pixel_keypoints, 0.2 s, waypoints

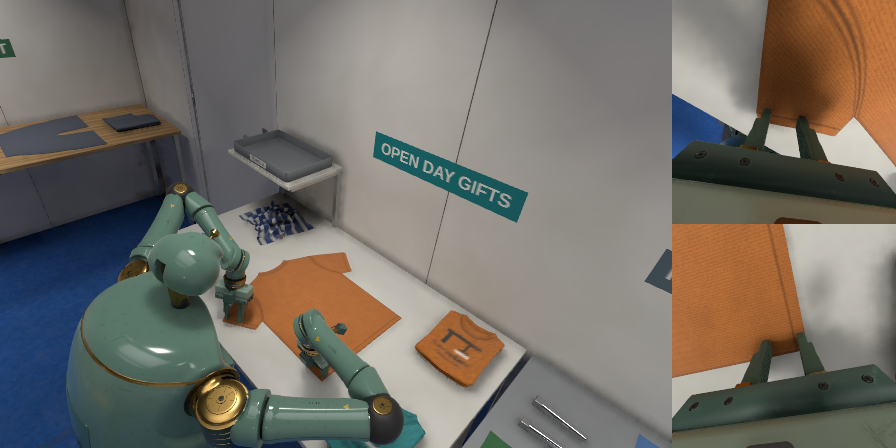R -48 418 1123, 8 75 66, 68 44 -59, 36. L -333 305 1263, -11 93 35, 97 18 -18, 36. Base. Camera 997, 5 -82 -56

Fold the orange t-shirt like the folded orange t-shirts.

R478680500476705500489724500 L398590501 B500500500
